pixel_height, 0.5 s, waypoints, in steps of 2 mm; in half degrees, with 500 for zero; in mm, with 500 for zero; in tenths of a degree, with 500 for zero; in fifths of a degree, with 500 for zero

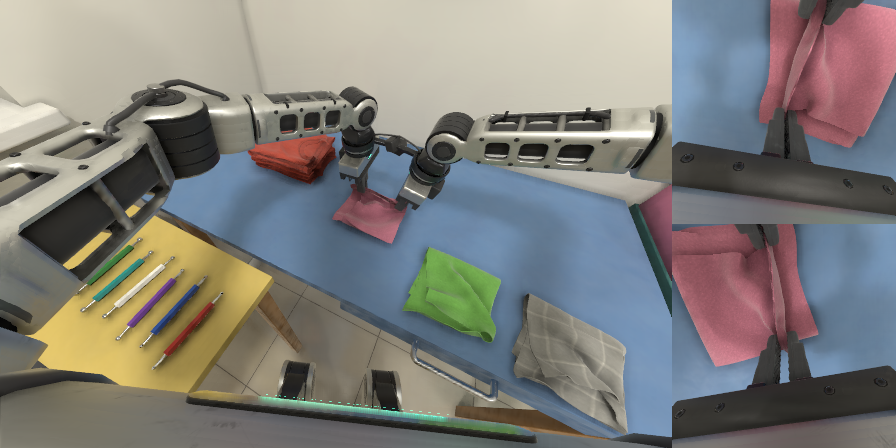R 160 399 377, -10 97 24, 48 -16 86, 10. L 68 399 435, 15 98 9, -49 15 -86, 2. Base. Head 5 52. Camera 1226, 0 79 62, 100 0 0

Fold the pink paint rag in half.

R401202407498501501495 L363186408499501501498 B500500500
